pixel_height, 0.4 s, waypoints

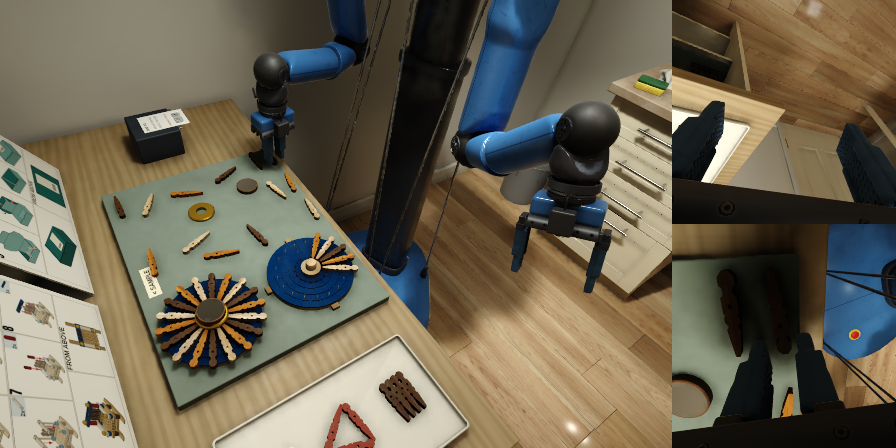R -109 645 863, 0 100 0, 76 0 65, 23. L 381 492 399, 5 91 -40, 78 -29 -55, 94. Base. Camera 693, 6 72 70, 100 -8 0

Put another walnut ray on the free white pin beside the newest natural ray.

R274159032500502500500 L551271201 B500500500
